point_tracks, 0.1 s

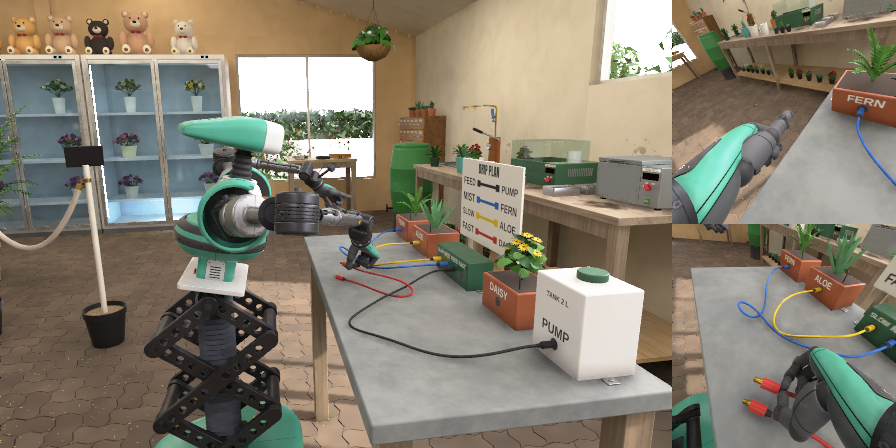R 51 142 1452, -36 85 38, 63 -8 77, 0, tips 18 36 107, 19 53 108, 7 45 63, -10 41 57, -22 41 52. L 9 -53 1956, 35 94 3, -44 19 -88, 0, tips 65 -96 80, 22 -56 84, 5 -57 88, -12 -53 84, -29 -50 73. Base. Camera 1324, -2 -98 -21
0: (366.3, 236.4, 1.406)
1: (349.4, 269.4, 1.444)
2: (353.3, 268.4, 1.460)
3: (0.018, 0.036, 0.107)
4: (0.019, 0.053, 0.108)
5: (0.007, 0.045, 0.063)
6: (-0.010, 0.041, 0.057)
7: (-0.022, 0.041, 0.052)
10: (327.0, 183.3, 1.953)
11: (336.0, 210.7, 1.947)
12: (338.1, 209.8, 1.965)
13: (0.065, -0.096, 0.080)
14: (0.022, -0.056, 0.084)
15: (0.005, -0.057, 0.088)
16: (-0.012, -0.053, 0.084)
17: (-0.029, -0.050, 0.073)
base: (0.000, 0.000, 0.000)

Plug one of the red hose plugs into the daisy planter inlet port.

0: (367.0, 236.5, 1.402)
1: (350.0, 269.5, 1.441)
2: (354.1, 268.5, 1.457)
3: (0.019, 0.047, 0.101)
4: (0.021, 0.041, 0.102)
5: (0.007, 0.045, 0.062)
6: (-0.011, 0.042, 0.056)
7: (-0.022, 0.042, 0.051)
10: (326.9, 183.3, 1.953)
11: (336.0, 210.6, 1.947)
12: (338.1, 209.8, 1.965)
14: (0.022, -0.057, 0.084)
17: (-0.030, -0.049, 0.072)
